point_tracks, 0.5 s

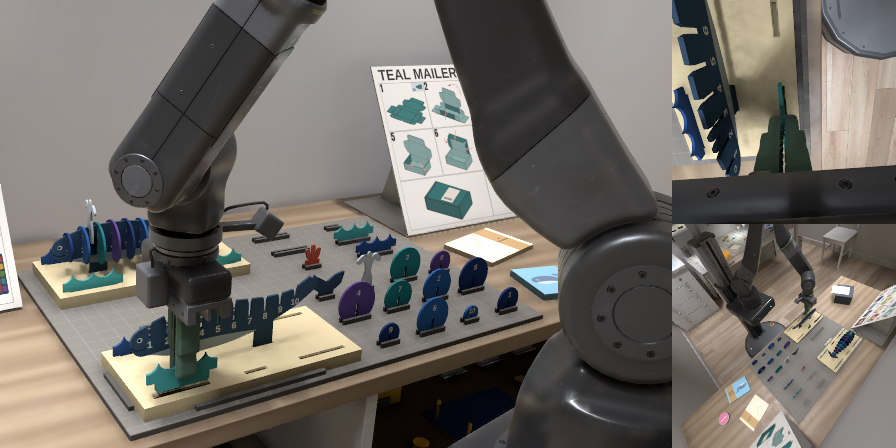R -157 142 815, -9 93 35, 57 33 -75, 2. Base. Camera 487, 9 -93 -35
0: (184.5, 253.9, 0.773)
1: (177.5, 356.5, 0.823)
2: (186.7, 366.5, 0.806)
base: (0.000, 0.000, 0.000)

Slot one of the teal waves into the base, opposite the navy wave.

0: (184.5, 266.0, 0.777)
1: (177.8, 367.9, 0.826)
2: (186.2, 377.2, 0.811)
